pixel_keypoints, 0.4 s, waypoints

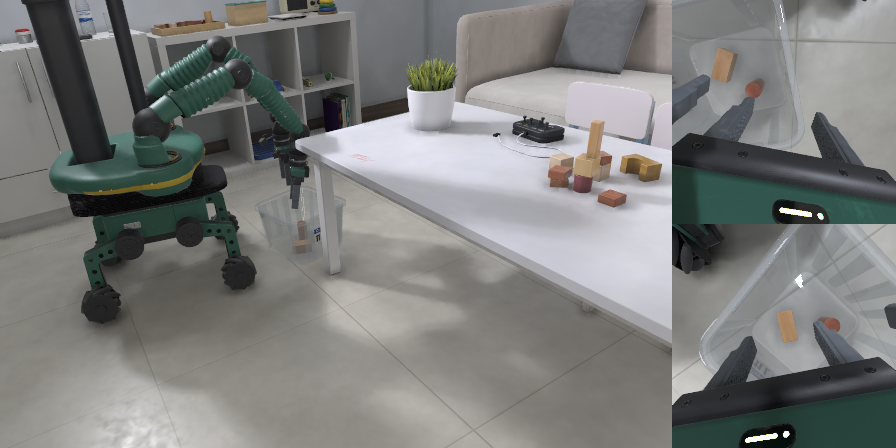R -158 -88 1917, -12 90 42, -15 -43 89, 79. L -199 -183 2045, 8 89 44, -32 -40 86, 80. Base. Camera 985, -8 -89 -44

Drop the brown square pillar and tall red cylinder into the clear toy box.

R460407493457460492455445493 L446389500447425500453437500 B500500500
